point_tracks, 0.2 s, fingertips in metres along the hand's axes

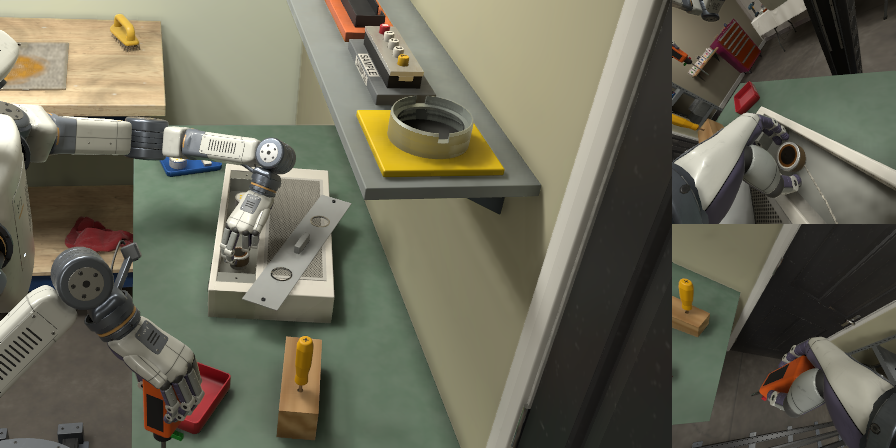R -236 241 1154, -11 81 57, 97 22 -14, 35, tips 19 22 124, 21 73 126, 4 72 125, -13 70 121, -28 68 109. L -210 57 1814, -10 82 57, 46 -47 75, 56, tips 15 -11 124, 24 -82 126, 7 -83 126, -10 -40 66, -21 -40 59. Base. Camera 1179, 10 -81 -57
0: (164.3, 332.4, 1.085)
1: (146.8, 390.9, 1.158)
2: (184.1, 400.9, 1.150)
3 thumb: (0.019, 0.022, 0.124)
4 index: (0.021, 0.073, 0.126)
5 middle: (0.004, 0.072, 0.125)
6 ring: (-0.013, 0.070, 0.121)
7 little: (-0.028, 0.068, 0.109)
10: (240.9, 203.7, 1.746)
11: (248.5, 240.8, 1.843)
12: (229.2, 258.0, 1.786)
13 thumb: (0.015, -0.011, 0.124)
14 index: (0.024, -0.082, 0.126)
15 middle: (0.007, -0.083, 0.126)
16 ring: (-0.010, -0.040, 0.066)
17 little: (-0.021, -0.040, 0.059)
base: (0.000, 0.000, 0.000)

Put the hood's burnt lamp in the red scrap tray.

0: (163.9, 331.5, 1.085)
1: (151.4, 391.5, 1.156)
2: (178.7, 398.7, 1.151)
3 thumb: (0.018, 0.056, 0.112)
4 index: (0.020, 0.053, 0.121)
5 middle: (0.004, 0.061, 0.122)
6 ring: (-0.012, 0.065, 0.121)
7 little: (-0.028, 0.069, 0.109)
10: (240.4, 206.7, 1.751)
11: (248.1, 243.5, 1.849)
12: (228.8, 260.8, 1.791)
14 index: (0.024, -0.083, 0.126)
15 middle: (0.007, -0.083, 0.125)
17 little: (-0.022, -0.040, 0.059)
